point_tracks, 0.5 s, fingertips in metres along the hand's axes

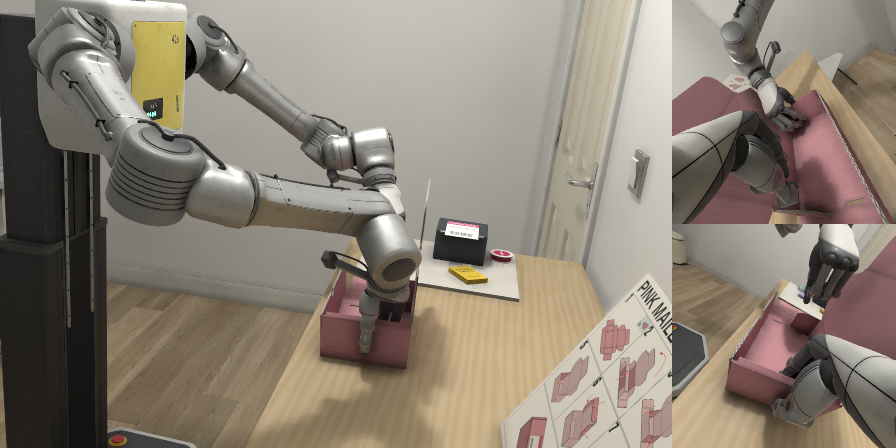R 54 197 1161, -20 93 31, 31 -24 92, 12, tips 15 30 133, 24 56 136, 6 60 135, -11 70 131. L 89 75 1297, 10 97 23, -11 -21 97, 0, tips 14 -21 134, 21 -33 107, 6 -32 93, -10 -28 90. Base. Camera 559, 9 -95 -30
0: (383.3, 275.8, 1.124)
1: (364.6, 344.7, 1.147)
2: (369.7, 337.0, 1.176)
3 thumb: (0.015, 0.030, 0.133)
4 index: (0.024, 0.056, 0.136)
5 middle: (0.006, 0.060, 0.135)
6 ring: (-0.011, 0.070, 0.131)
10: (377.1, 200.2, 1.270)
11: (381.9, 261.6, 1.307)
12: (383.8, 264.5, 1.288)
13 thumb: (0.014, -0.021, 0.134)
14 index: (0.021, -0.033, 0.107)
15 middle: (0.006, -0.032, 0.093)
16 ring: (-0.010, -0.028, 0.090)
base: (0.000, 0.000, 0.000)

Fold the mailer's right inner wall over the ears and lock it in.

0: (376.5, 280.9, 1.104)
1: (358.8, 349.4, 1.132)
2: (362.7, 344.7, 1.150)
3 thumb: (0.014, 0.043, 0.130)
4 index: (0.023, 0.044, 0.132)
5 middle: (0.006, 0.058, 0.133)
6 ring: (-0.011, 0.068, 0.131)
10: (348.5, 209.4, 1.199)
11: (352.6, 276.0, 1.227)
12: (351.8, 278.7, 1.207)
14 index: (0.021, -0.032, 0.097)
15 middle: (0.006, -0.035, 0.083)
16 ring: (-0.010, -0.030, 0.081)
